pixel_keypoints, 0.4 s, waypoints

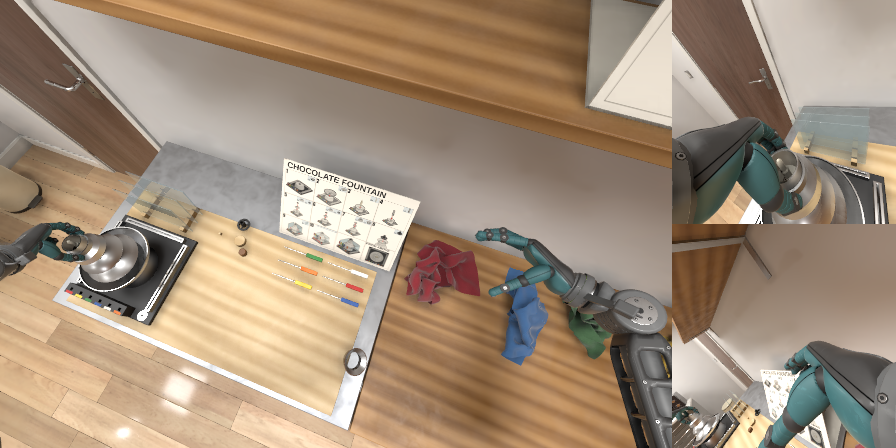R 308 77 573, -94 14 31, -2 -93 36, 96, tips 15 -12 123, 21 106 124, 4 106 125, -13 107 122. L -684 56 752, 20 27 94, 42 85 -33, 55, tips 15 -10 124, 24 -80 126, 6 -81 125, -10 -43 56. Base. Head 0 68. Camera 985, 0 -37 -93

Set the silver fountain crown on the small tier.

R721547500t500500500 L186514500244553496241508504t500507500i500489500m500490500r500502507 B500500500 E499500
